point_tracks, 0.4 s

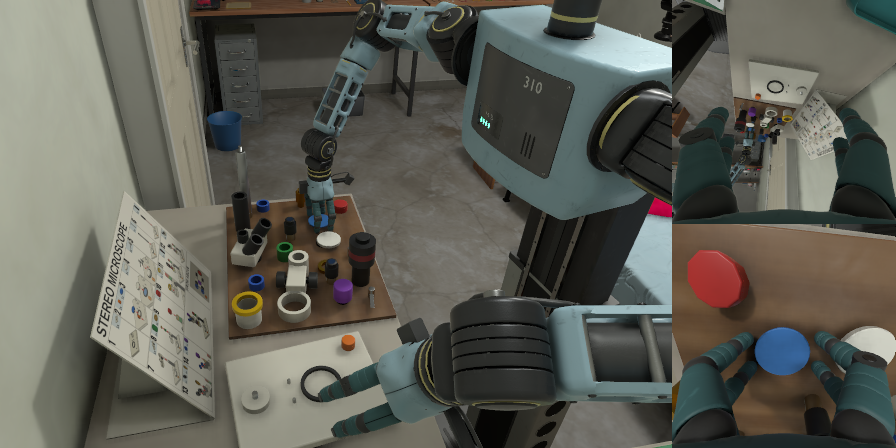R -43 -13 1350, -1 81 59, 28 57 -78, 63, tips 18 -39 131, 19 40 131, -19 40 131, -19 -40 131. L 58 177 547, -26 39 88, -89 26 -38, 112, tips 19 66 131, 19 -66 131, -19 -66 131, -19 66 131. Base. Camera 811, 1 -81 -59
0: (318.4, 179.6, 1.279)
1: (315.1, 209.6, 1.382)
2: (322.9, 226.9, 1.318)
3: (0.018, -0.039, 0.131)
4: (0.019, 0.040, 0.131)
5: (-0.019, 0.040, 0.131)
6: (-0.019, -0.040, 0.131)
10: (436.4, 371.4, 0.441)
11: (334.4, 410.3, 0.522)
12: (437.2, 363.4, 0.572)
13: (0.019, 0.066, 0.131)
14: (0.019, -0.066, 0.131)
15: (-0.019, -0.066, 0.131)
16: (-0.019, 0.066, 0.131)
base: (0.000, 0.000, 0.000)

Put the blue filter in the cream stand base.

0: (318.4, 179.7, 1.280)
1: (315.6, 210.9, 1.377)
2: (322.2, 225.6, 1.323)
3: (0.018, -0.032, 0.131)
4: (0.019, 0.033, 0.131)
5: (-0.019, 0.033, 0.131)
6: (-0.019, -0.033, 0.131)
10: (436.3, 371.6, 0.441)
11: (334.3, 410.4, 0.522)
12: (437.1, 363.4, 0.572)
